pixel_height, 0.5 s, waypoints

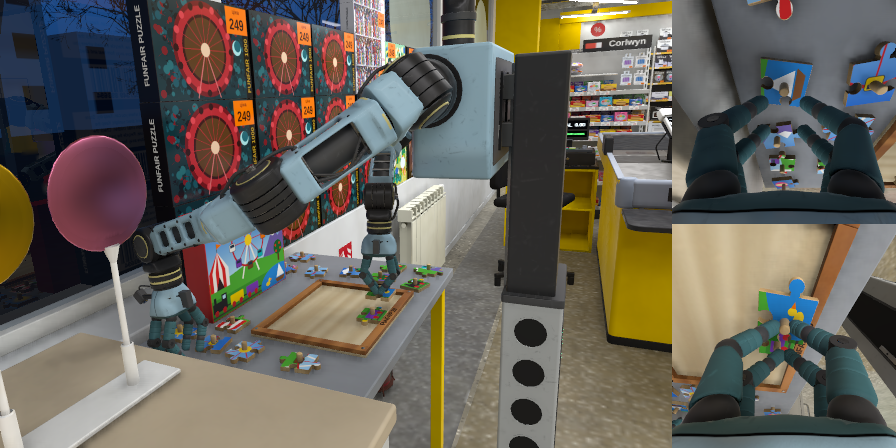R 84 451 1123, -3 99 -13, 97 0 -23, 7, tips 19 -11 131, 19 12 131, -19 6 130, -19 -6 130. L -319 465 875, 12 99 -6, 44 0 90, 32, tips 19 24 131, 19 -24 131, -19 -24 131, -19 24 131. Base. Camera 518, -1 25 97, 100 5 0

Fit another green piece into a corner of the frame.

R379293051500503500494t500509496i500487494m500489495r500511495 L184357036500500500489t500495500i500506500m500505500r500495500 B500500500
